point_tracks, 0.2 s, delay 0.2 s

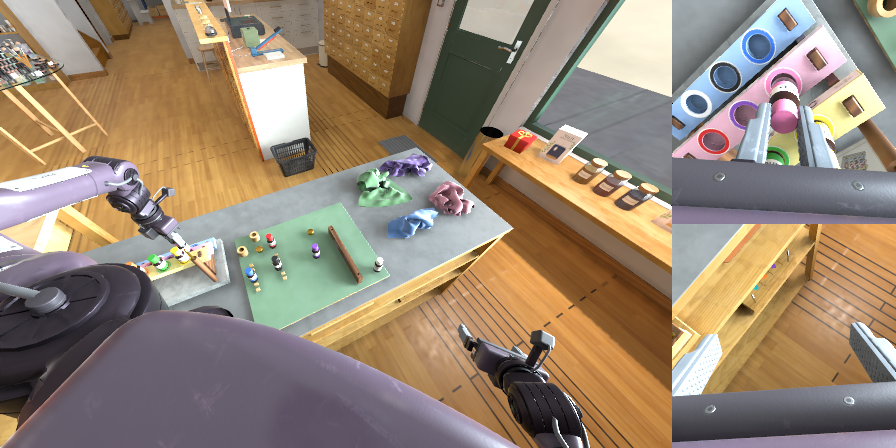R 369 283 543, 26 0 96, 91 32 -25, 110. L -522 57 733, 1 61 79, 94 27 -21, 22. Base. Camera 796, 0 -61 -79
0: (512.0, 371.5, 0.427)
1: (459.1, 328.2, 0.559)
2: (517.3, 352.5, 0.526)
10: (151.4, 217.3, 0.638)
11: (180.6, 242.1, 0.728)
12: (170.6, 238.5, 0.737)
base: (0.000, 0.000, 0.000)

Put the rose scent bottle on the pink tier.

0: (511.9, 371.5, 0.427)
1: (459.0, 328.2, 0.559)
2: (517.3, 352.4, 0.526)
10: (153.7, 219.3, 0.646)
11: (179.7, 242.6, 0.739)
12: (175.0, 240.9, 0.744)
